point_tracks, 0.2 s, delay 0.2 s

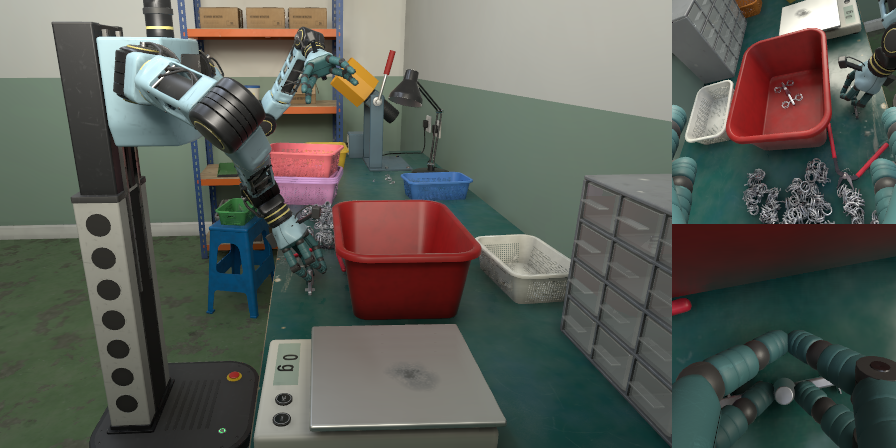R -48 104 1118, 54 82 19, -15 31 -94, 0, tips 19 -4 131, 19 9 131, -19 14 131, -19 -14 131. L -17 -363 1295, 27 75 -61, -93 36 2, 112, tips 19 66 131, 19 -66 131, -19 -66 131, -19 66 131. Camera 487, 0 -95 -32
0: (284.5, 225.3, 1.095)
1: (314.8, 267.1, 1.127)
2: (313.1, 270.7, 1.109)
3: (0.019, -0.004, 0.131)
4: (0.019, 0.009, 0.131)
5: (-0.019, 0.014, 0.131)
6: (-0.019, -0.014, 0.131)
10: (317.0, 59.3, 1.367)
11: (305.0, 93.4, 1.296)
12: (351.9, 75.1, 1.293)
13: (0.019, 0.066, 0.131)
14: (0.019, -0.066, 0.131)
15: (-0.019, -0.066, 0.131)
16: (-0.019, 0.066, 0.131)

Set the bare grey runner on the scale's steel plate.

0: (284.1, 218.5, 1.091)
1: (314.6, 260.8, 1.122)
2: (312.9, 264.2, 1.104)
3: (0.019, 0.000, 0.130)
4: (0.019, 0.004, 0.129)
5: (-0.019, 0.007, 0.129)
6: (-0.019, -0.008, 0.129)
10: (316.9, 59.3, 1.368)
11: (305.0, 93.4, 1.296)
12: (351.8, 75.0, 1.293)
